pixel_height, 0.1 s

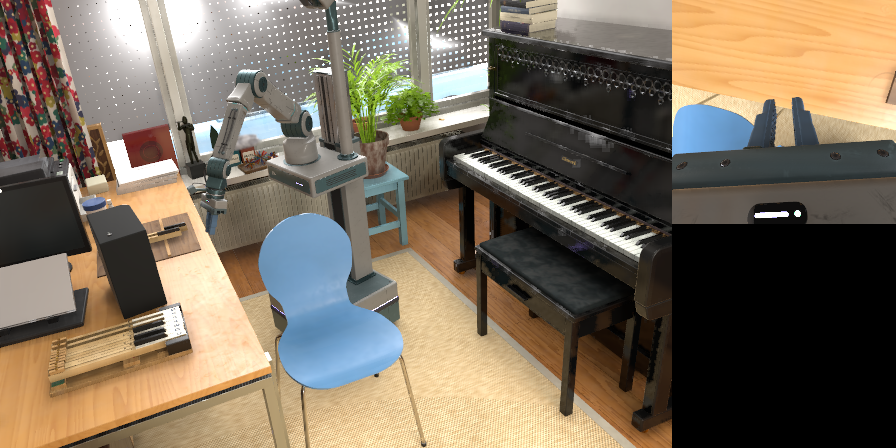R -551 877 1846, -28 93 -22, -62 0 79, 16. Base. Camera 1039, -5 44 90, 99 12 0

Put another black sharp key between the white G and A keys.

R197225167498489503500 B500500500
